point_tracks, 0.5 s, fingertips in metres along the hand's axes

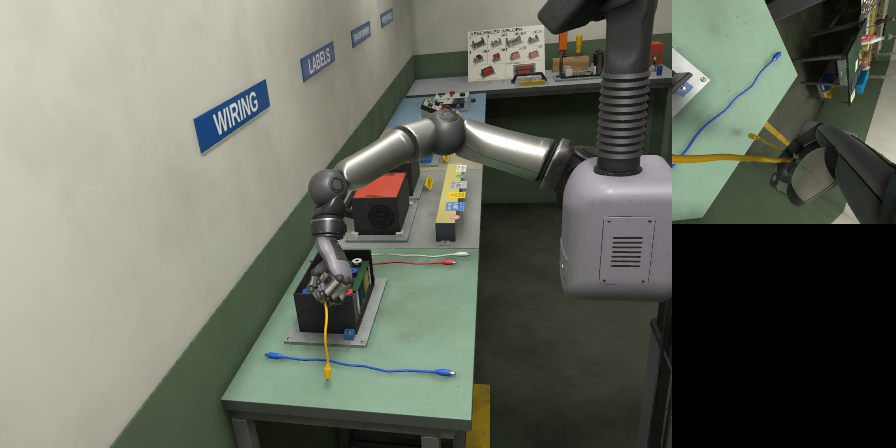R -31 138 990, -51 84 15, 69 51 -51, 0, tips 14 34 90, 16 41 91, 5 38 53, -8 36 47. Base. Camera 1523, -12 -91 -40
0: (352.8, 244.7, 0.972)
1: (313.2, 299.2, 0.995)
2: (321.0, 305.9, 0.985)
3 thumb: (0.014, 0.034, 0.090)
4 index: (0.016, 0.041, 0.091)
5 middle: (0.005, 0.038, 0.053)
6 ring: (-0.008, 0.036, 0.047)
base: (0.000, 0.000, 0.000)

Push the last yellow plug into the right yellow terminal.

0: (388.1, 257.3, 0.963)
1: (350.7, 313.3, 0.991)
2: (359.2, 319.9, 0.981)
3 thumb: (0.016, 0.045, 0.084)
4 index: (0.018, 0.031, 0.084)
